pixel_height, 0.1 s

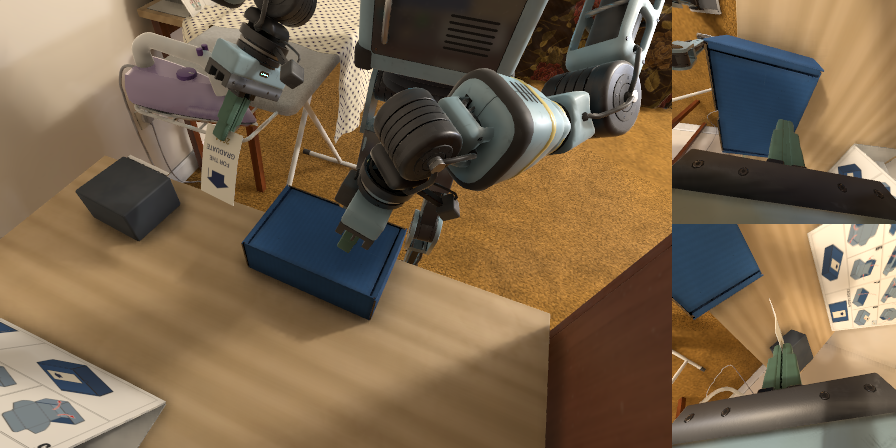R -156 359 466, -47 80 -36, -51 -58 -64, 0. L 36 434 317, -27 96 4, -40 -7 -91, 0. Base. Camera 565, 3 78 63, 100 -4 0

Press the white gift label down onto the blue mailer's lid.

R255146194489495510500 L347241130 B500500500
